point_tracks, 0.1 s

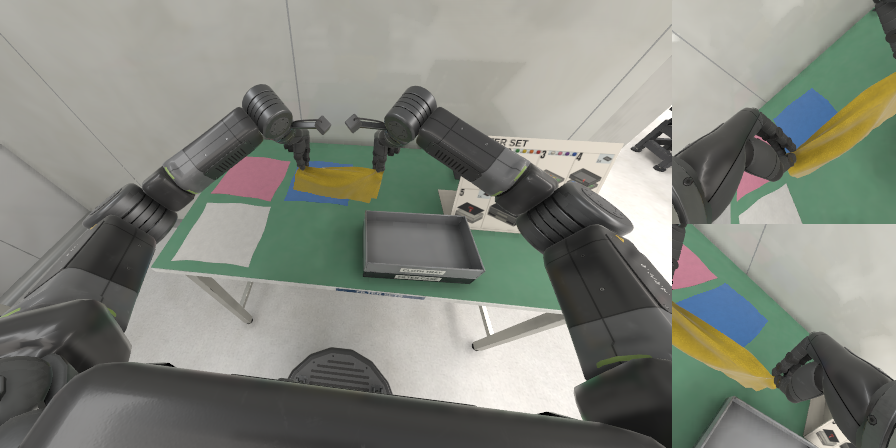R 120 -162 627, 0 61 79, 0 -79 61, 0, tips 16 38 123, 25 46 124, 5 37 120, -10 43 56, -22 42 51. L -94 -174 637, 0 59 80, -18 79 -58, 0, tips 18 -33 123, 25 -47 124, 5 -40 122, -10 -43 56, -22 -42 51. Base. Head 6 52. Camera 631, 0 -61 -79
0: (385.4, 123.8, 0.532)
1: (378.2, 167.3, 0.620)
2: (377.3, 162.8, 0.633)
3: (0.016, 0.038, 0.123)
4: (0.025, 0.046, 0.124)
5: (0.005, 0.037, 0.120)
6: (-0.010, 0.043, 0.056)
7: (-0.022, 0.042, 0.051)
10: (295.9, 121.3, 0.541)
11: (301.0, 164.0, 0.631)
12: (302.8, 159.5, 0.643)
13: (0.018, -0.033, 0.123)
14: (0.025, -0.047, 0.124)
15: (0.005, -0.040, 0.122)
16: (-0.010, -0.043, 0.056)
17: (-0.022, -0.042, 0.051)
base: (0.000, 0.000, 0.000)
head: (0.105, 0.906)

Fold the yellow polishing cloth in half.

0: (369.4, 121.5, 0.541)
1: (364.5, 164.6, 0.630)
2: (364.0, 160.2, 0.642)
3: (0.018, 0.058, 0.114)
4: (0.019, 0.034, 0.118)
5: (0.004, 0.034, 0.118)
10: (280.8, 119.0, 0.550)
11: (288.0, 161.5, 0.641)
12: (290.0, 157.1, 0.652)
13: (0.018, -0.056, 0.114)
14: (0.019, -0.033, 0.118)
15: (0.004, -0.034, 0.118)
17: (-0.021, -0.041, 0.051)
head: (0.107, 0.905)
